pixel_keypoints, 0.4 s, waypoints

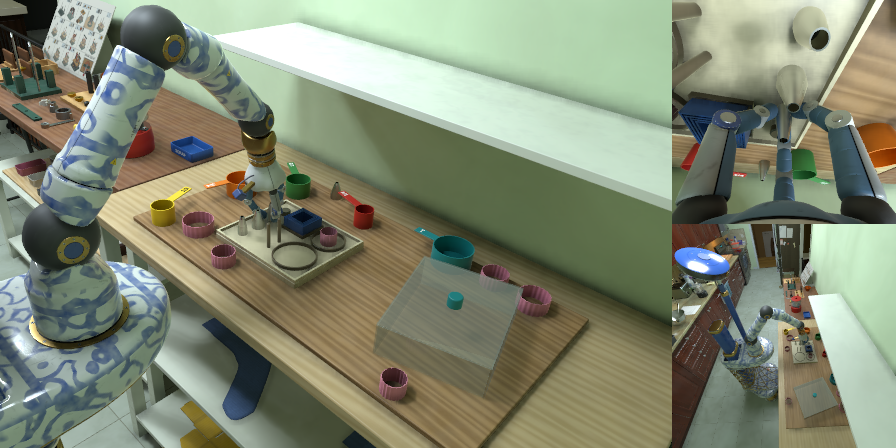R -152 -26 1321, 5 75 65, -48 -56 68, 17, tips 0 -17 146, 15 8 146, -14 9 146. Base. Camera 1585, 6 -85 -52

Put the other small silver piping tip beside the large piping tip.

R428421501437486505432479497t500505498i493498497m505496497 B500500500
